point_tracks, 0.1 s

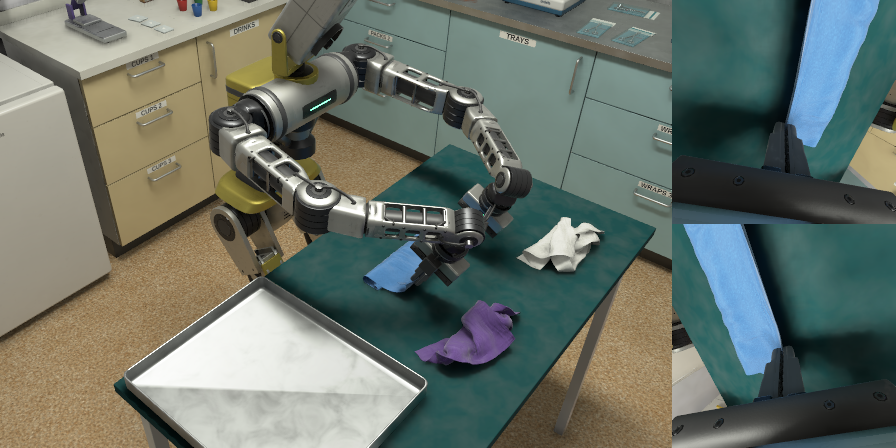R 177 115 1420, -35 52 78, 67 72 -17, 2. L 298 20 1546, -35 51 78, -67 -72 17, 2. Base. Camera 1003, 1 -79 -62
0: (444.5, 249.4, 1.327)
1: (413.9, 273.0, 1.422)
2: (421.1, 280.5, 1.419)
10: (490.0, 204.0, 1.452)
11: (459.3, 228.2, 1.548)
12: (466.0, 235.0, 1.545)
base: (0.000, 0.000, 0.000)

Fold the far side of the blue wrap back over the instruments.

0: (444.6, 254.5, 1.334)
1: (413.6, 276.9, 1.429)
2: (421.0, 284.8, 1.425)
10: (489.9, 208.1, 1.458)
11: (458.9, 231.6, 1.554)
12: (465.8, 238.7, 1.550)
